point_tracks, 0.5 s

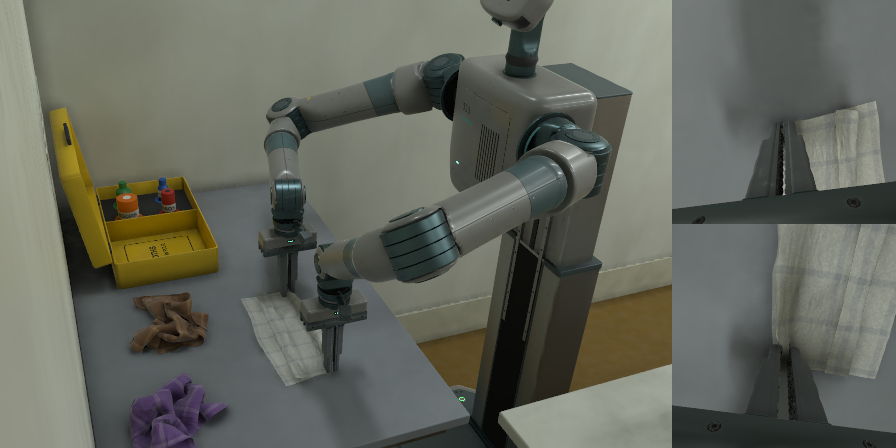R -118 159 1793, -4 87 50, -93 15 -34, 9. L -10 296 1562, -4 87 49, -93 15 -34, 4. Base. Camera 1045, 4 -87 -49
0: (286.6, 246.6, 1.734)
1: (292.1, 287.7, 1.798)
2: (280.6, 289.9, 1.788)
10: (332.3, 317.4, 1.503)
11: (324.9, 364.5, 1.558)
12: (335.4, 362.1, 1.567)
base: (0.000, 0.000, 0.000)

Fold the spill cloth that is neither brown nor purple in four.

0: (279.2, 228.8, 1.701)
1: (284.6, 271.4, 1.766)
2: (273.8, 273.4, 1.756)
10: (324.7, 298.5, 1.472)
11: (317.5, 347.3, 1.527)
12: (328.2, 344.9, 1.536)
